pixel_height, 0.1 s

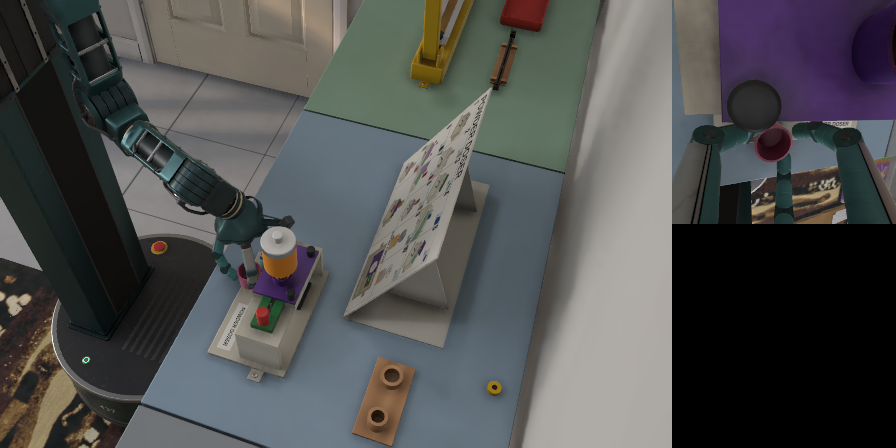R -161 1113 758, 10 94 -33, -70 -17 -70, 40, tips 0 -33 152, 17 10 149, -28 16 153. Base. Camera 1159, 0 78 62, 100 0 0

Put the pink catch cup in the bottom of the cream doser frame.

R249273048500500500502t500499500i501500500m499501500 B500500500
